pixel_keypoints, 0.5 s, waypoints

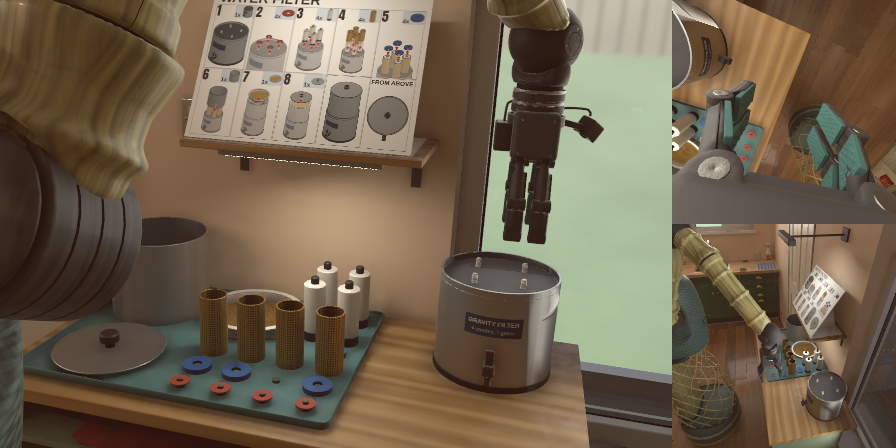R 245 -3 915, -4 96 29, -21 28 -94, 72. Base. Camera 631, 3 -95 -30

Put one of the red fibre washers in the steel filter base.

R687382536668497535687529537 B500500500
